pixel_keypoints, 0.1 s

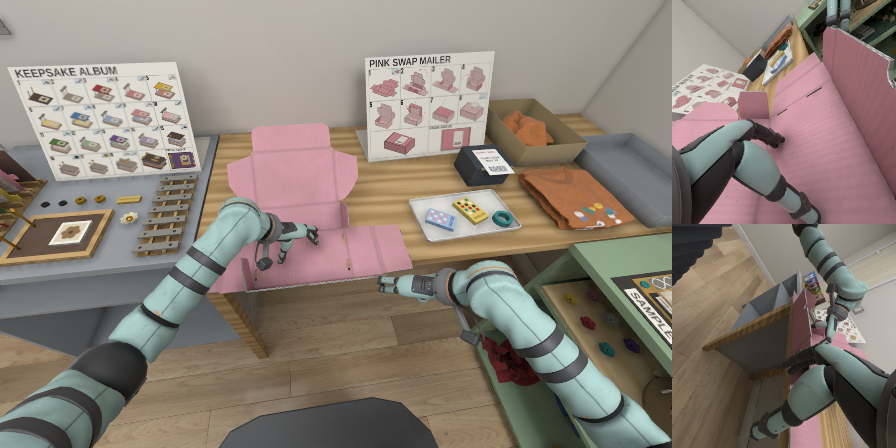R 142 150 589, -4 35 94, -96 -27 6, 75, tips 13 -5 105, 18 83 105, 3 83 106. L -91 64 664, 1 61 79, -81 47 -35, 81, tips 12 12 103, 17 -87 105, 3 -89 104. Base. Head -8 43. Camera 1350, 2 -63 -78

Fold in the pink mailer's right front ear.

R576575545582596539539577537t500500500i500500500m500500500 L456496513445556510479526510t501498501i500498499m501500500 B500500500
